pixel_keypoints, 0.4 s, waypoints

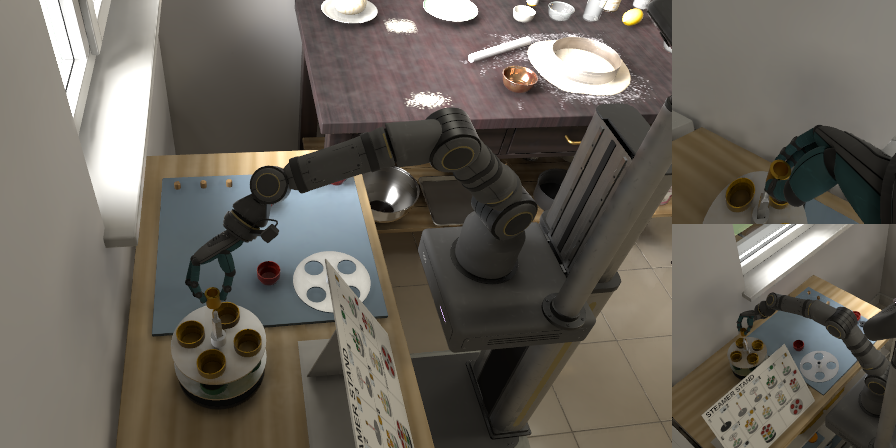R -212 123 1050, -1 97 26, -98 4 -18, 20, tips 13 23 104, 17 55 105, 3 56 105. Base. Camera 1095, 8 -69 -72

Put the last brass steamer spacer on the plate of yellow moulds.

R377531517387626518373628520t499512497i500493498m500495498 B500500500
